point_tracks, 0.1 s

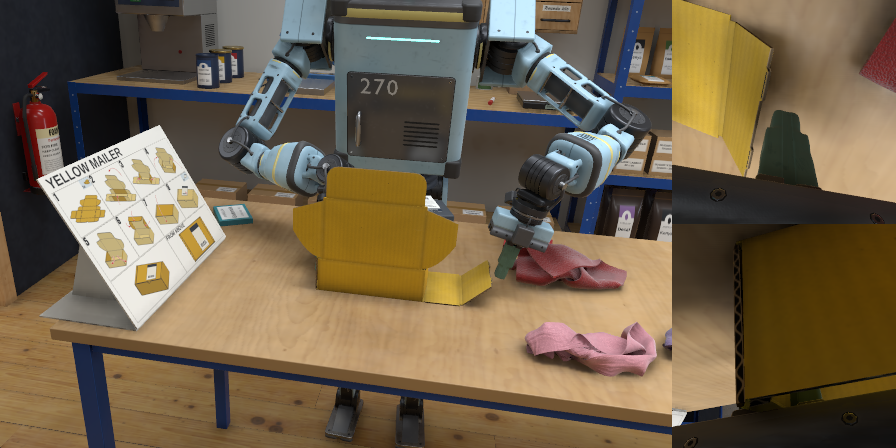R -26 89 1223, -14 96 -24, 98 10 -16, 9. L 333 96 1175, -29 89 36, 95 32 -4, 0. Base. Camera 571, 3 -93 -38
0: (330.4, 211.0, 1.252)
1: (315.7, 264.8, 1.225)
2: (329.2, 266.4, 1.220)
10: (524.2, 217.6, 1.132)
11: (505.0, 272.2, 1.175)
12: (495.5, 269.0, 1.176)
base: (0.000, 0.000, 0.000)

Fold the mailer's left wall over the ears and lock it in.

0: (330.6, 214.3, 1.256)
1: (317.5, 268.0, 1.227)
2: (327.5, 269.2, 1.223)
10: (522.0, 219.1, 1.130)
11: (501.0, 273.3, 1.173)
12: (491.5, 269.7, 1.174)
